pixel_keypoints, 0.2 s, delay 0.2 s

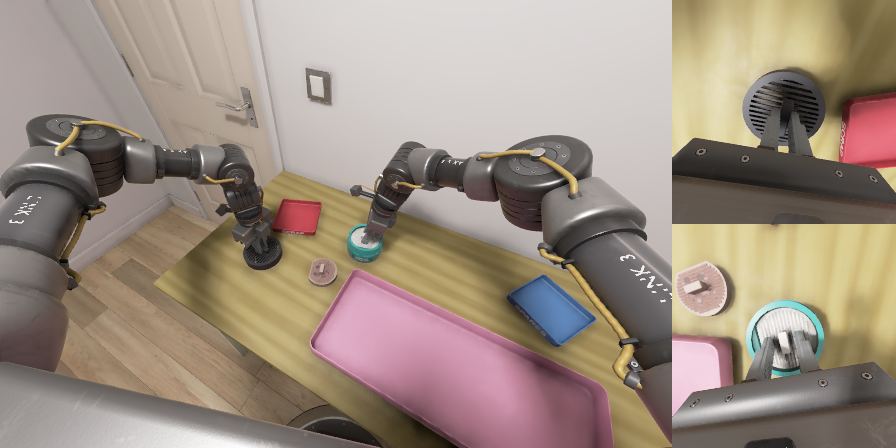R 91 34 763, -25 60 76, 24 -72 65, 29. L -225 68 768, 0 67 74, 49 -64 59, 12. Base. Camera 656, 0 -67 -74

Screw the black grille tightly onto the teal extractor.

R564477454535527443541492476 L412477458424518459420525468 B500500500
